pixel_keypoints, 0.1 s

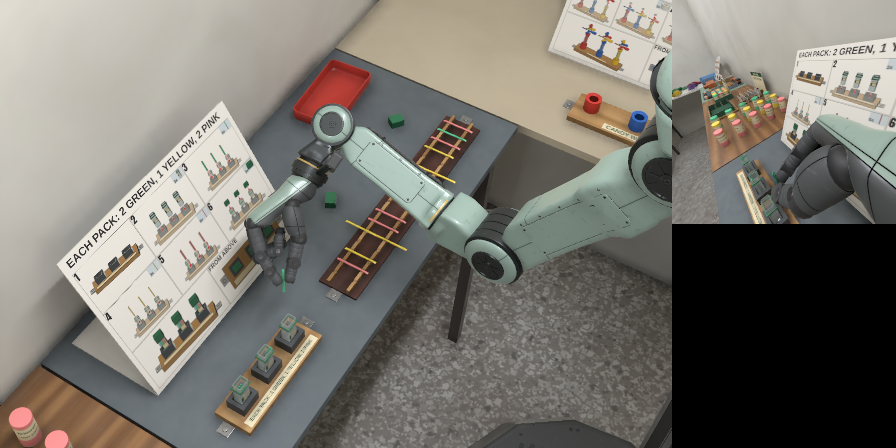R -89 84 1601, 15 99 5, -99 15 -5, 0, tips 18 45 148, 22 65 150, 8 53 82, -13 50 73. Base. Camera 1449, 1 -62 -78

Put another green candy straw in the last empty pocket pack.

R435470499451575499440578499t501503500i500497499m500500500r500500500 B500500500
